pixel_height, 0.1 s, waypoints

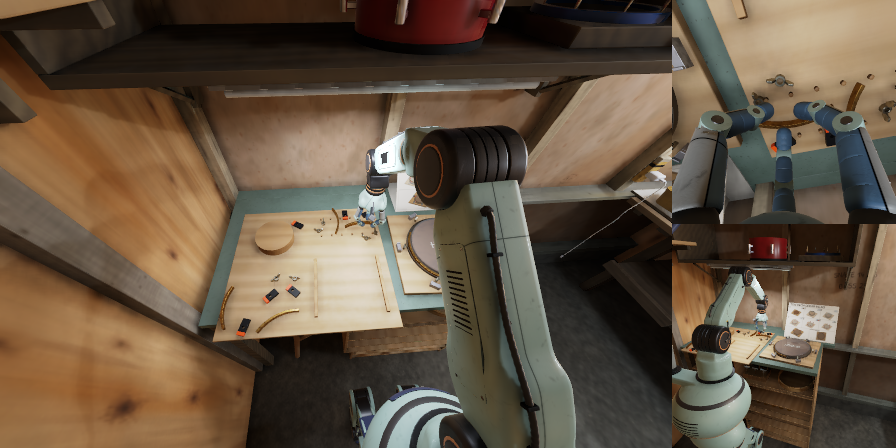R 117 620 533, -4 100 -1, -78 -2 62, 25, tips 0 -21 147, 18 10 147, -18 10 147. Base. Head -5 50. Camera 707, 0 77 64, 100 0 0

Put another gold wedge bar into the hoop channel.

R339216067502438497499i499500499m501499500 B500500500 E500500
